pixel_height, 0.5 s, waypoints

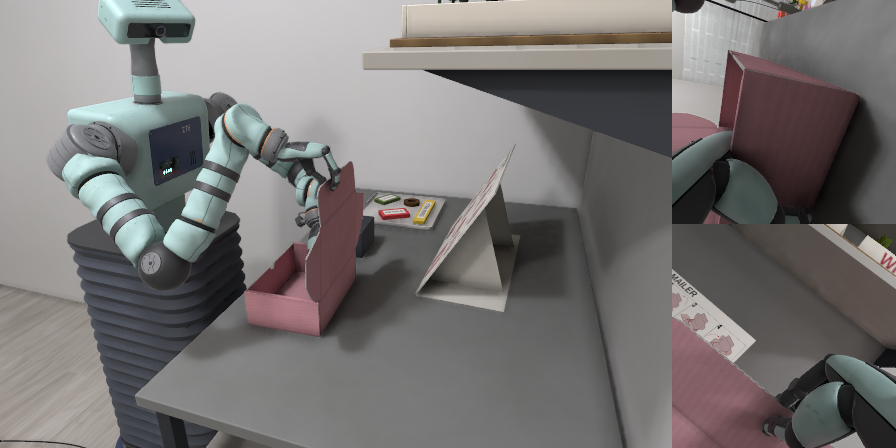R -18 285 878, 47 88 2, 85 -44 -30, 0, tips 13 32 104, 18 42 105, 2 42 103. L -32 555 1039, 47 86 -17, 33 0 95, 26, tips 13 -20 105, 18 -59 106, 4 -59 106. Base. Camera 578, -1 39 92, 100 3 0

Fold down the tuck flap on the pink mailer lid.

R316185287486500460501t505536476i497475483m503491494 L330269019500500498501t500500500i500500500m500500500 B500500500
